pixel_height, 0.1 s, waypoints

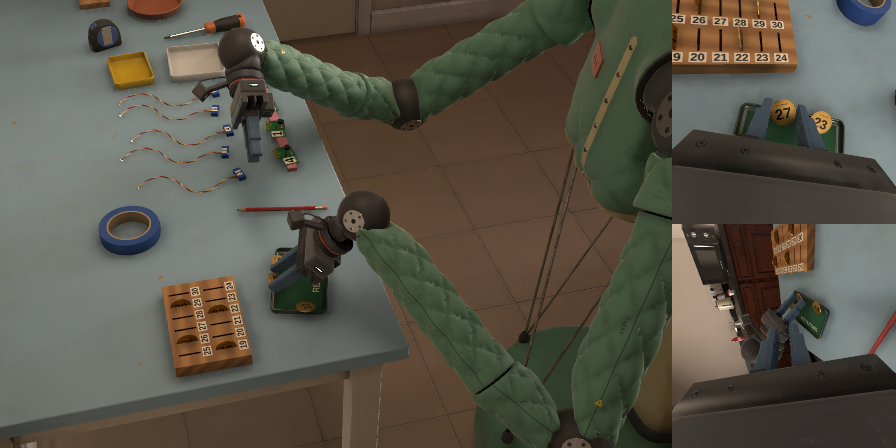R -131 1072 1400, 15 48 -87, -25 86 43, 16. L -86 1212 1226, -70 71 2, 3 0 100, 33. Camera 1247, 1 66 75, 100 -1 0

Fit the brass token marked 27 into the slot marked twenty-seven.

R255166158500500502500 L270247074505544508467
